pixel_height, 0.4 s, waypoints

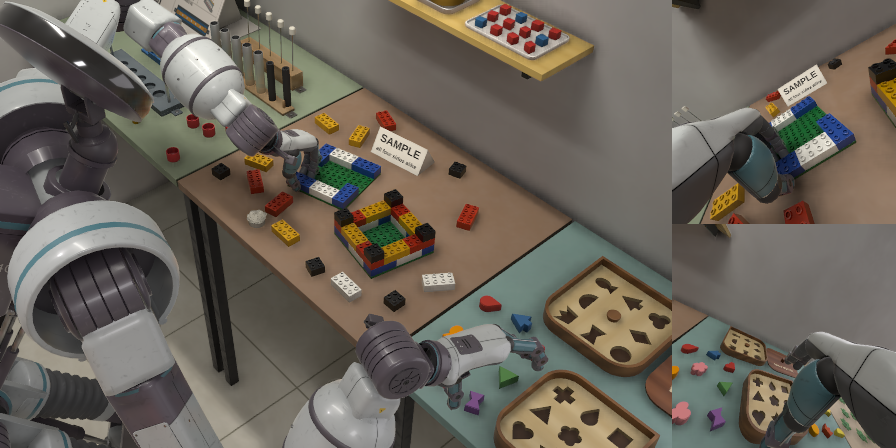R 242 1093 814, 35 93 14, 87 -38 33, 119, tips 21 -14 152, 30 130 154, 6 130 155. L -87 1253 1505, 5 100 7, -57 8 -81, 25, tips 20 -35 153, 29 -81 154, 5 -81 154. Base. Camera 1281, 0 68 73, 100 1 0

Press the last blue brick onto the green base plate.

R492376187500500500500t500500500i500500500m500500500 L301178028499500502502t500501500i500499500m500499500 B500500500
